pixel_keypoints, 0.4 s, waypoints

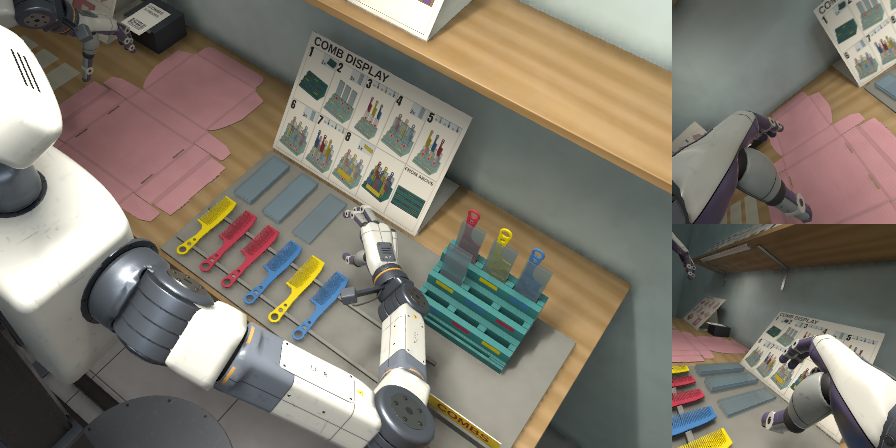R 28 24 1386, -46 -12 88, 10 -99 -9, 69, tips 15 5 125, 24 89 126, 6 88 125, -10 40 66, -22 39 60. L -467 -335 1421, -4 58 81, -61 63 -49, 96, tips 15 12 123, 21 -106 124, 4 -106 125, -13 -107 122, -28 -104 102. Camera 1272, 4 -58 -81

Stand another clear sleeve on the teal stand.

R499458560492518548470462563t500500500i500500500m500500500r500500500l500500500 L260184500252278500295235500
